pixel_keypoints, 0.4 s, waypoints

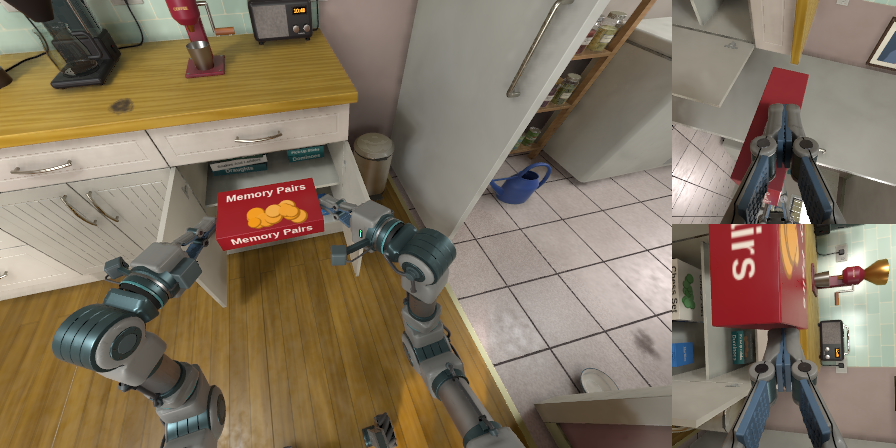R -17 -42 519, -71 -42 57, -5 -77 -63, 0. L -236 2 482, 24 -63 74, -6 -77 -63, 0. Base. Head -15 53. Camera 938, 0 -60 -80

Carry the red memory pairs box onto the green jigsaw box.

R519537664480506643478493640 L348595692384521656388534658 B500500500 E504501
